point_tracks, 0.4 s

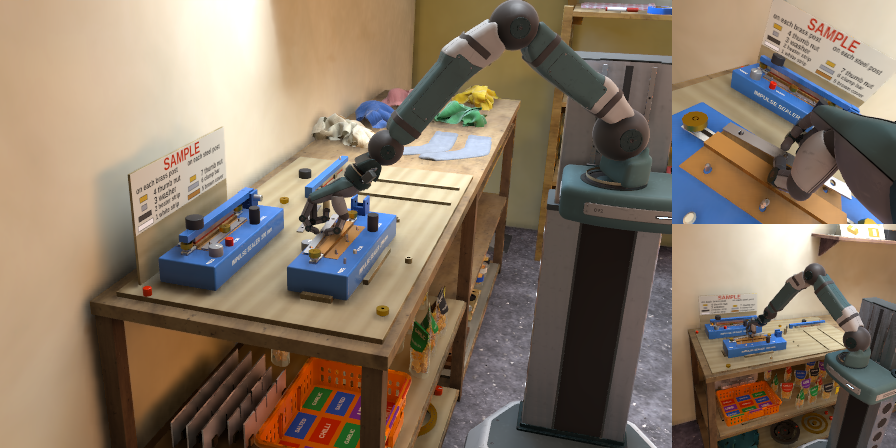R -33 27 1612, -13 99 10, -95 -15 26, 4, tips 18 32 107, 19 59 108, 6 45 63. Base. Camera 701, 1 -93 -37
0: (326.9, 180.4, 1.600)
1: (325.3, 236.2, 1.609)
2: (314.7, 234.5, 1.615)
3: (0.018, 0.032, 0.107)
4: (0.019, 0.059, 0.108)
5: (0.006, 0.045, 0.063)
base: (0.000, 0.000, 0.000)

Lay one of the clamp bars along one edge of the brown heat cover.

0: (326.9, 180.3, 1.599)
1: (325.8, 236.2, 1.608)
2: (314.2, 234.3, 1.615)
3: (0.018, 0.030, 0.107)
4: (0.019, 0.061, 0.108)
5: (0.006, 0.045, 0.064)
base: (0.000, 0.000, 0.001)
